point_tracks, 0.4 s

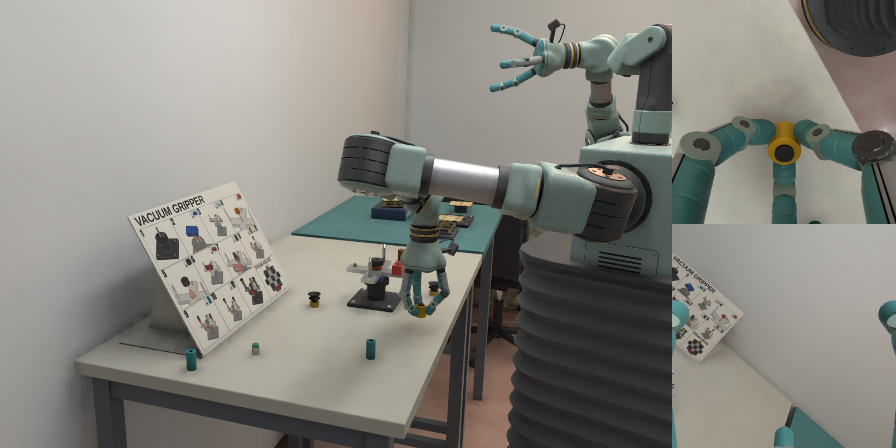R 388 -390 1508, -100 5 7, 5 -35 93, 142, tips 0 -82 147, 71 41 147, -71 41 147. L 180 177 1339, -1 97 23, 92 10 -38, 18, tips 0 17 146, 14 -8 146, -16 -9 146. Base. Camera 538, 1 -97 -24
0: (549.1, 56.2, 1.499)
1: (504.5, 63.5, 1.432)
2: (491.6, 55.9, 1.584)
3: (0.000, -0.082, 0.147)
4: (0.071, 0.041, 0.147)
5: (-0.071, 0.041, 0.147)
10: (422.4, 252.0, 1.311)
11: (428.9, 307.9, 1.332)
12: (411.4, 305.2, 1.347)
13: (0.000, 0.017, 0.146)
14: (0.014, -0.008, 0.146)
15: (-0.016, -0.009, 0.146)
base: (0.000, 0.000, 0.000)

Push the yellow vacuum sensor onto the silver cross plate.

0: (549.3, 56.2, 1.499)
1: (504.7, 63.5, 1.432)
2: (491.7, 55.8, 1.583)
10: (411.4, 206.0, 1.318)
11: (414.9, 261.3, 1.346)
12: (403.9, 261.1, 1.347)
13: (0.000, 0.005, 0.141)
14: (-0.002, 0.001, 0.137)
15: (0.000, 0.000, 0.138)
